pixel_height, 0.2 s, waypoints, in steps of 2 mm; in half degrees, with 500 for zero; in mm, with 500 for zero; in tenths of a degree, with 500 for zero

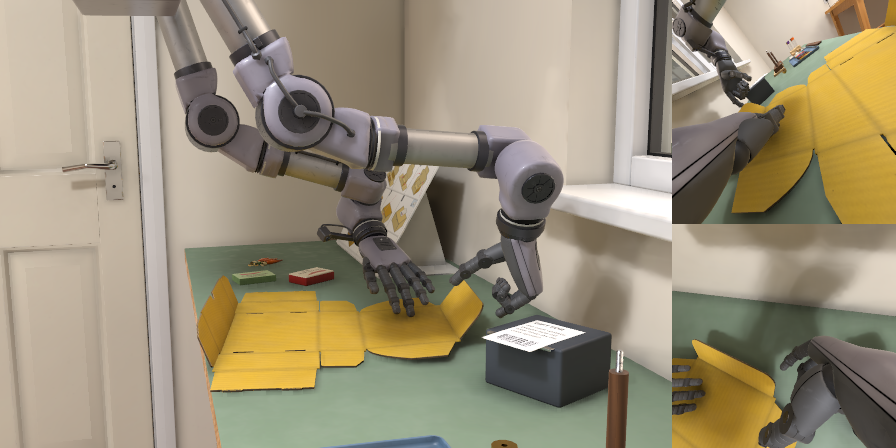R 212 297 1135, -63 66 40, 76 64 12, 53, tips 15 0 125, 25 93 126, 5 44 74, -11 40 66, -27 38 59. L 80 380 1365, 7 98 -17, -38 19 91, 11, tips 55 -104 74, 28 -127 112, 5 -133 119, -20 -141 101, -44 -122 85. Base. Camera 1180, 0 16 99, 100 1 0

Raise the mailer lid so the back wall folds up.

R481296442t500499500i500499500m500499501r500501500l500500499 L382310400501500501509t500500500i502488489m500490492r500497497l500501500 B500500500
